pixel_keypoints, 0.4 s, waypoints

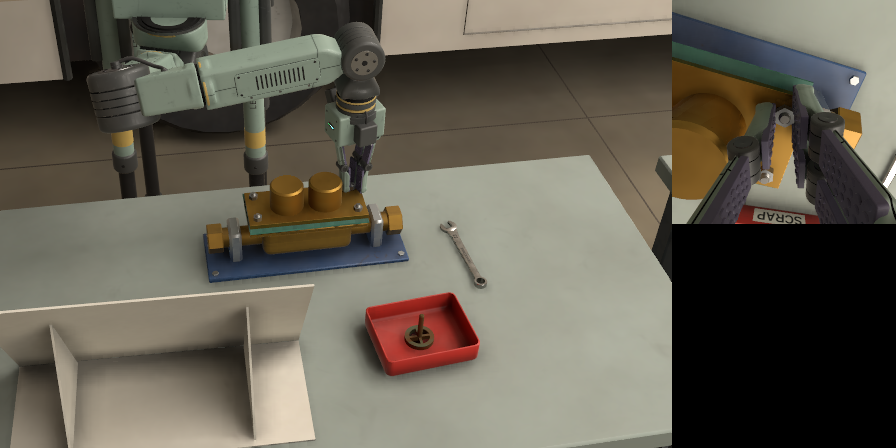R 26 -75 1647, -4 76 65, 89 -27 37, 11. Base. Camera 1130, 3 -76 -65

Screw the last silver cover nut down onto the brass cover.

R518344500508429506522436494 B500500500
